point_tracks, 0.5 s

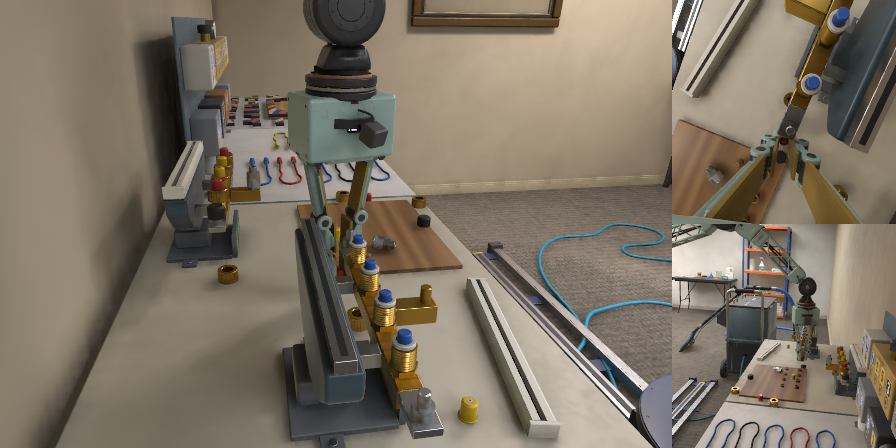R 3 56 694, -1 92 39, -91 15 -38, 15. Base. Camera 379, 1 -92 -39
0: (338.3, 182.9, 0.647)
1: (347.9, 259.6, 0.701)
2: (325.6, 263.9, 0.687)
base: (0.000, 0.000, 0.000)

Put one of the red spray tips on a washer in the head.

0: (337.5, 105.8, 0.609)
1: (348.1, 194.1, 0.659)
2: (324.7, 195.4, 0.653)
